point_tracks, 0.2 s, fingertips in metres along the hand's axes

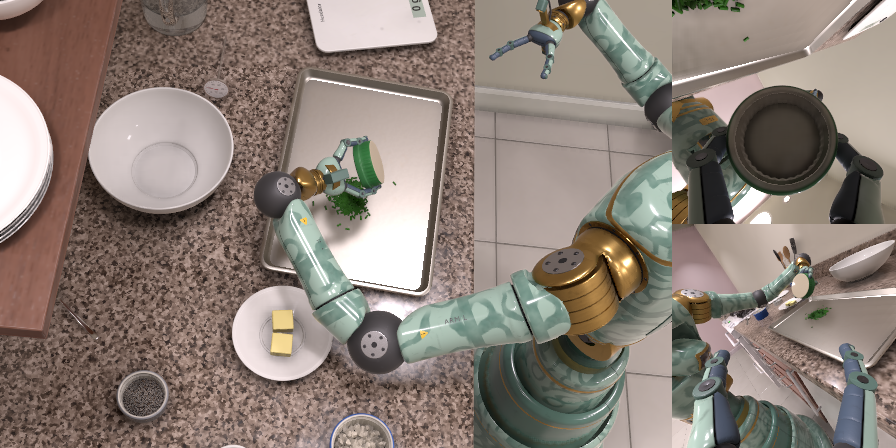R 296 -257 1524, -64 70 -32, -72 -40 57, 83, tips 0 -50 96, 0 49 97. L 50 -92 1431, 77 -30 56, -27 -95 -12, 61, tips 0 35 96, 0 -36 97. Camera 1337, 9 -45 -89
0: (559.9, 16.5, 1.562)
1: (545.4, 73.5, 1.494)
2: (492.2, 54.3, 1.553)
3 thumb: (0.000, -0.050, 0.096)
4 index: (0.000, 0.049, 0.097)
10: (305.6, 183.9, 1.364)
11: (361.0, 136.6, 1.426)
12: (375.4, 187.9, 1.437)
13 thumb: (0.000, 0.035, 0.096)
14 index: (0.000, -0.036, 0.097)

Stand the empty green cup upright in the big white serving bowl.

0: (559.9, 16.6, 1.562)
1: (545.5, 73.5, 1.494)
2: (492.2, 54.3, 1.553)
10: (308.5, 175.8, 1.346)
11: (361.6, 139.0, 1.423)
12: (369.4, 182.1, 1.432)
13 thumb: (0.000, -0.001, 0.087)
14 index: (0.000, 0.015, 0.073)
